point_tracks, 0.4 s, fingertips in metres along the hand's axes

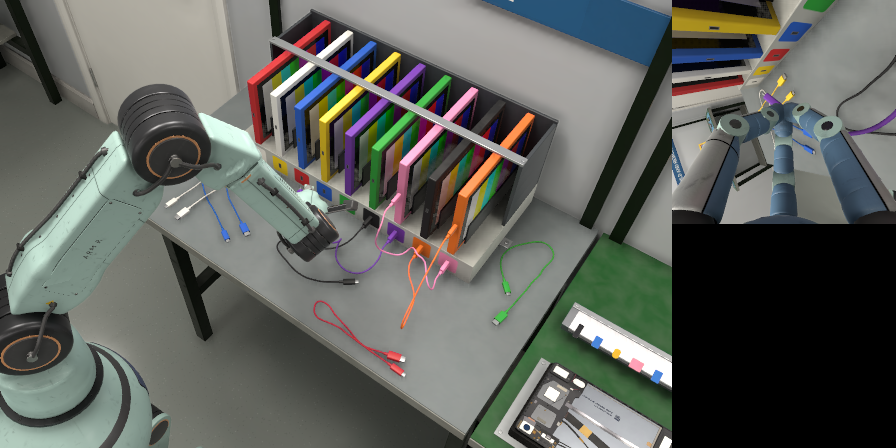R -71 -42 1386, -11 -23 97, -31 93 19, 0, tips 0 -6 148, 5 2 149, -5 2 149. Base. Camera 1205, -1 -62 -79
0: (304.2, 215.4, 1.270)
1: (301.7, 197.9, 1.384)
2: (298.7, 207.0, 1.388)
3 thumb: (0.000, -0.006, 0.148)
4 index: (0.005, 0.002, 0.149)
5 middle: (-0.005, 0.002, 0.149)
base: (0.000, 0.000, 0.000)

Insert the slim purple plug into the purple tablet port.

0: (303.4, 209.7, 1.260)
1: (317.5, 182.4, 1.369)
2: (299.0, 210.2, 1.384)
3 thumb: (0.000, 0.024, 0.126)
4 index: (-0.032, -0.018, 0.113)
5 middle: (0.032, -0.018, 0.113)
